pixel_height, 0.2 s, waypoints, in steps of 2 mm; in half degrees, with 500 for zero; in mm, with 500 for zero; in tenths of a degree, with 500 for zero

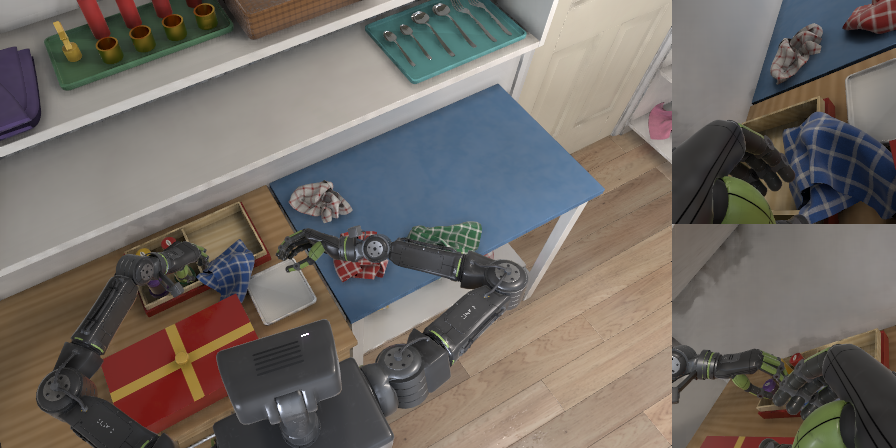R -162 1158 644, -83 24 -50, -52 0 85, 30, tips 15 25 125, 21 69 125, 4 70 125, -12 70 122, -28 72 109. L -414 1279 684, 5 100 8, -57 10 -81, 29, tips 15 -25 124, 21 -69 125, 4 -69 125, -13 -70 122, -27 -72 109. Base. Camera 2206, -3 84 54, 100 4 0

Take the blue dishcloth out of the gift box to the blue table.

R285260524500500500501t500500499i500500500m500500500r500501500l500500500 L198270455498517502501t500501499i500500500m500500500r500500500l500500500 B500500500
